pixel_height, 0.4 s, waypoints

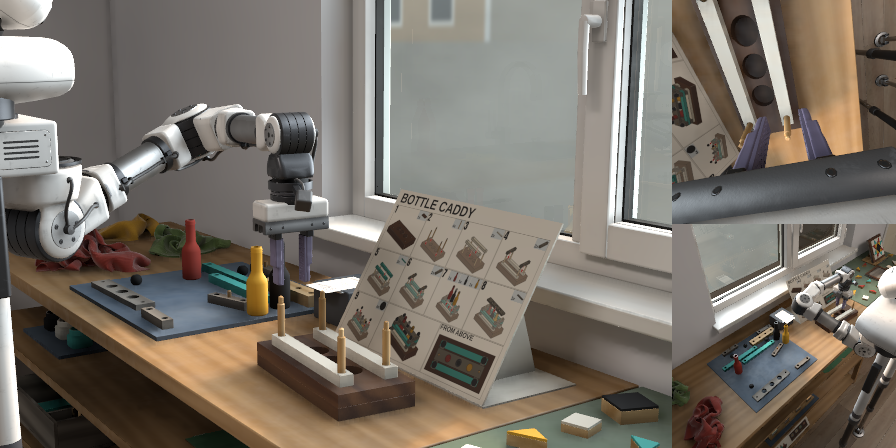R -71 365 1540, 0 100 0, -87 0 -49, 35. Base. Camera 538, 0 18 98, 100 0 0

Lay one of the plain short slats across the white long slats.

R248271150500498501500 B500500500
